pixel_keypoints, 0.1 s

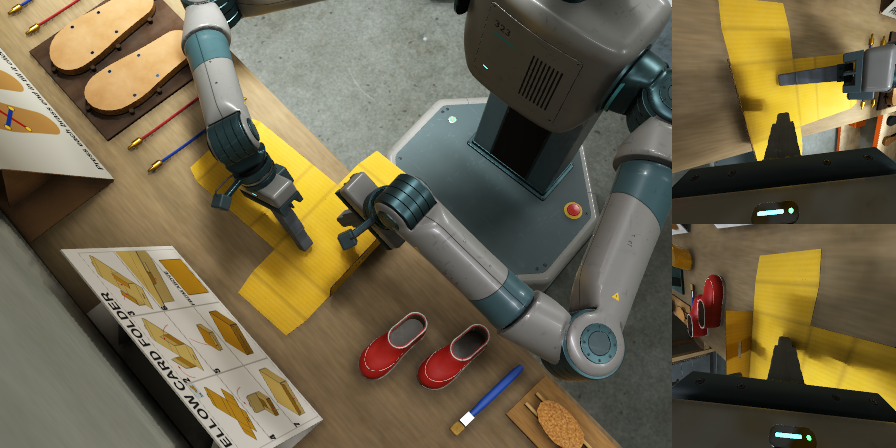R -59 33 1488, 42 66 62, -61 -30 73, 0. L 18 -10 1436, -32 7 94, -67 -72 -17, 0. Base. Camera 1414, 1 -37 -93

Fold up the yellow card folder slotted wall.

R437461505471530505465525505 L557445523529452522536463522 B500500500
